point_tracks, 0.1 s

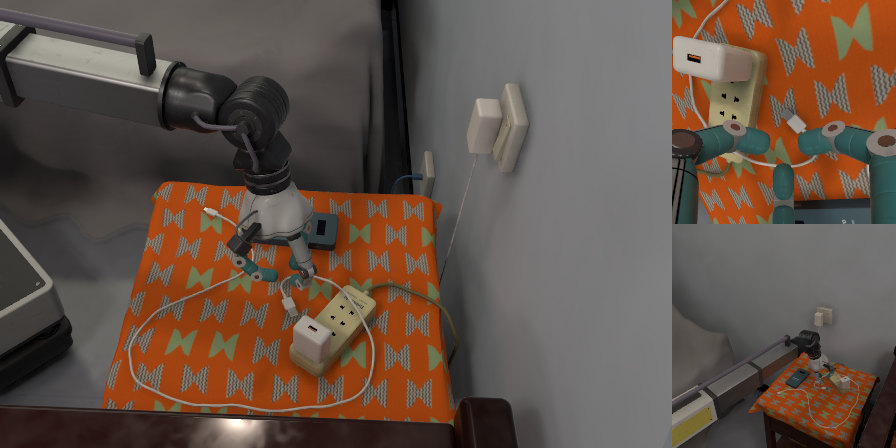R -65 73 954, 13 83 54, -58 -38 72, 26, tips 0 -21 133, 18 11 133, -18 10 133. Camera 1382, 6 -67 -74
0: (272.5, 202.4, 0.889)
1: (296.7, 283.7, 0.937)
2: (279.1, 269.3, 0.970)
3: (0.000, -0.021, 0.133)
4: (0.018, 0.011, 0.133)
5: (-0.018, 0.010, 0.133)

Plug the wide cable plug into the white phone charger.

0: (272.0, 216.0, 0.909)
1: (296.2, 295.2, 0.956)
2: (278.7, 280.7, 0.990)
